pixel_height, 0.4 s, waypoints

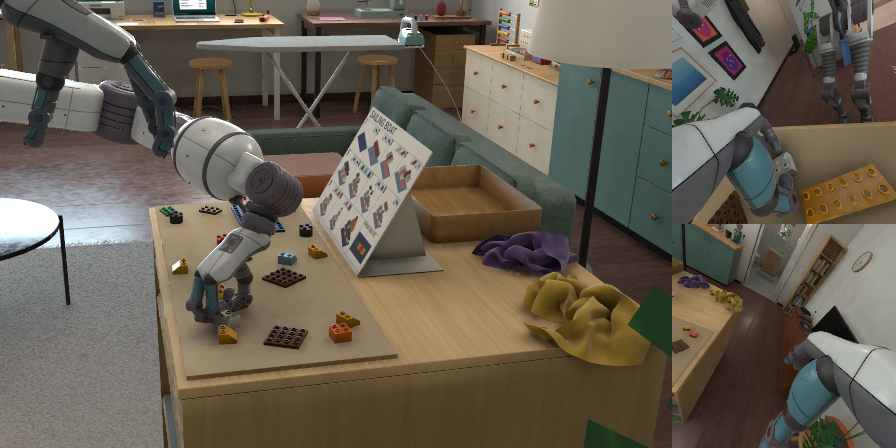R -259 250 953, -1 100 0, 100 1 -1, 119, tips 21 -14 152, 30 130 154, 6 130 155. L -190 715 1440, 0 100 1, 63 -1 78, 23, tips 25 -28 133, 25 -88 135, 8 -54 93. Base. Camera 736, 1 35 94, 100 -2 0

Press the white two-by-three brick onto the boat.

R098134486t500500500 L222316021500500500486t499490500i501511500m500500499 B500500500
